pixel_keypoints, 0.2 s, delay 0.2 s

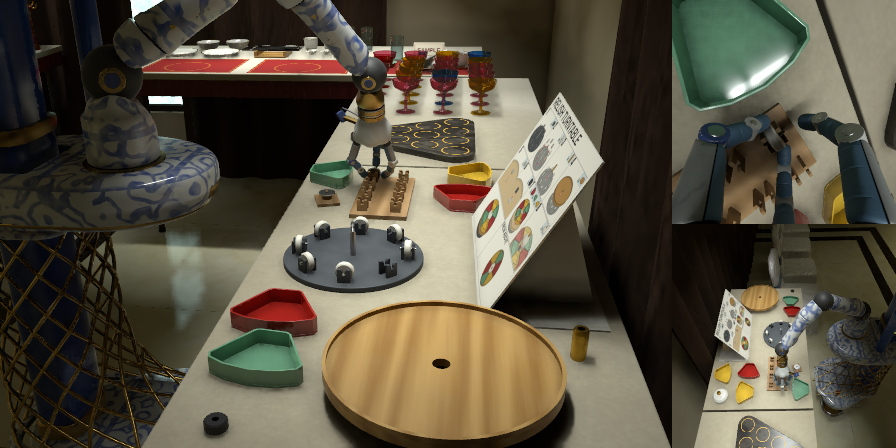R 91 -129 1669, 8 74 67, 93 -29 21, 38, tips 0 -27 147, 23 13 147, -24 14 147. Base. Camera 574, -2 -92 -39

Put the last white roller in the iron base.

R535353500529420501546412499t500507498i492496497m506496498
